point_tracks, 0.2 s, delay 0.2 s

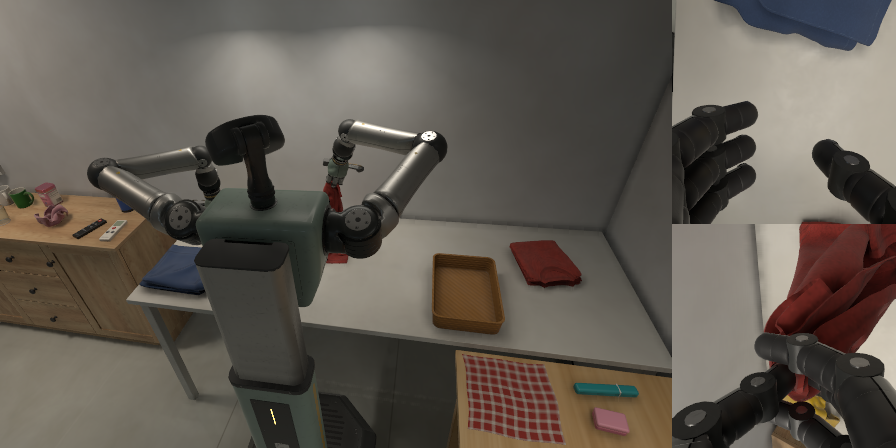R -9 -177 1551, -16 40 90, -7 91 -41, 0, tips 0 -1 142, 23 -7 141, 0 15 150, -23 -10 141. L -430 19 1487, 8 81 59, 4 -59 81, 36, tips 0 27 145, 23 -25 147, 0 -26 147, -23 -25 147. Base. Camera 1108, -7 -81 -58
0: (337.8, 162.6, 1.443)
1: (332.9, 176.6, 1.555)
2: (332.5, 180.9, 1.547)
3: (0.000, -0.001, 0.142)
4: (0.023, -0.007, 0.141)
5: (0.000, 0.015, 0.150)
6: (-0.023, -0.010, 0.141)
10: (214.4, 201.5, 1.417)
11: (224.5, 223.6, 1.509)
12: (220.5, 232.3, 1.465)
13: (0.000, 0.027, 0.145)
14: (0.023, -0.025, 0.147)
15: (0.000, -0.026, 0.147)
16: (-0.023, -0.025, 0.147)
base: (0.000, 0.000, 0.000)

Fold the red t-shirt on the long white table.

3: (0.000, 0.016, 0.132)
5: (0.000, -0.010, 0.140)
13: (0.000, 0.028, 0.145)
14: (0.023, -0.026, 0.147)
